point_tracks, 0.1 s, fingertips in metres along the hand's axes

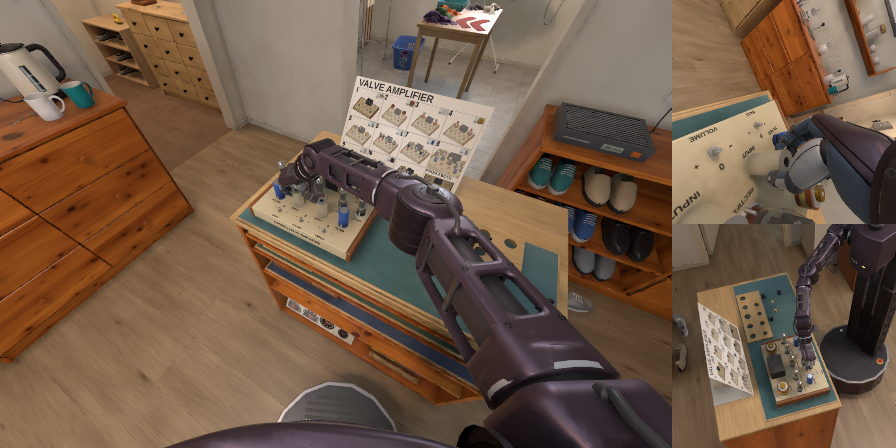R -109 -88 705, 10 34 93, -97 -19 17, 24, tips 12 21 104, 20 56 105, 5 57 105, -9 36 47, -18 35 43. Base. Head 5 52. Camera 612, 0 -62 -79
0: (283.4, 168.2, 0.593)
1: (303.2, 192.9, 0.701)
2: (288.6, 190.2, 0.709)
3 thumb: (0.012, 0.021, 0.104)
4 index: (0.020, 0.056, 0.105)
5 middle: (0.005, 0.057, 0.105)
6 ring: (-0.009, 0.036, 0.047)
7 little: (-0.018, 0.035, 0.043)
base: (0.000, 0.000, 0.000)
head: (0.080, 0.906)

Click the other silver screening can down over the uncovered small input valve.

0: (283.6, 168.4, 0.594)
1: (303.8, 193.1, 0.702)
2: (288.6, 190.4, 0.710)
3 thumb: (0.012, 0.019, 0.104)
4 index: (0.020, 0.058, 0.105)
5 middle: (0.005, 0.059, 0.105)
6 ring: (-0.009, 0.035, 0.047)
